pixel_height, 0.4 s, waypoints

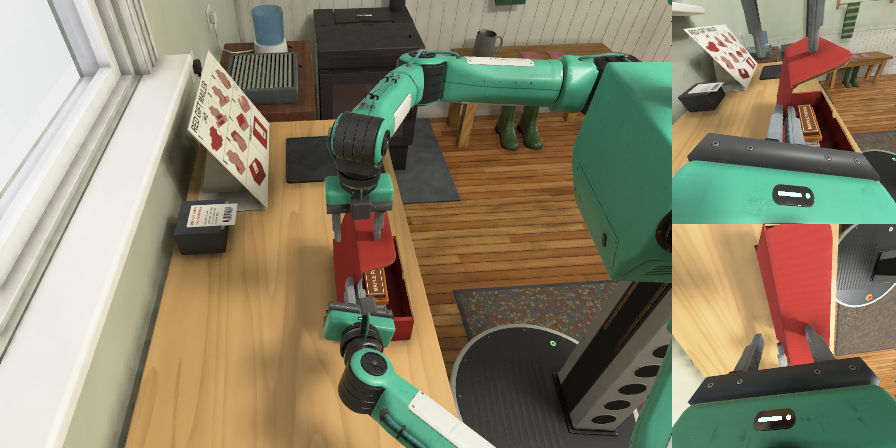R 33 600 582, 0 100 1, 100 0 7, 62. L 26 675 517, -6 18 98, 97 26 1, 5. Base. Camera 836, -1 70 71, 100 1 0

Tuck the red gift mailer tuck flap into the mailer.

R375251181499501500501 L364288150498499532495 B500500500
